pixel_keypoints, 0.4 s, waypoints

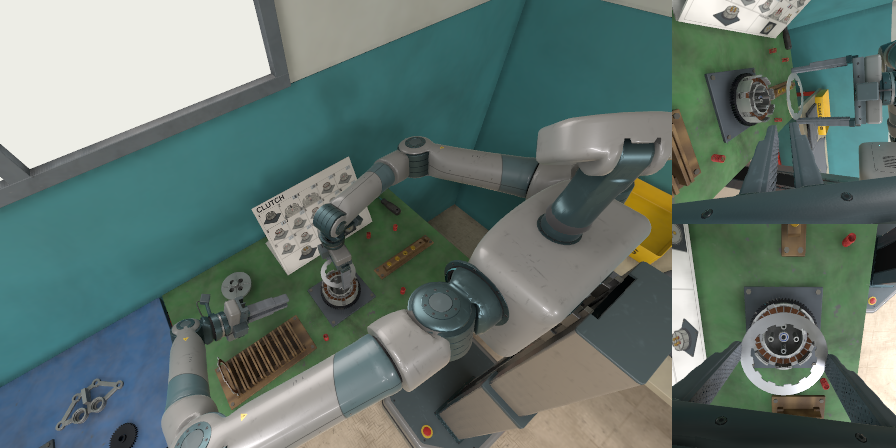R 6 148 996, 8 61 79, 45 69 -57, 109. L -154 226 902, 80 -19 57, 26 -74 -62, 16. Base. Camera 1065, -8 -60 -80

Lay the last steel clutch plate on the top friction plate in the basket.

R499556561496562552508605560 L377661412417651462410663446 B500500500
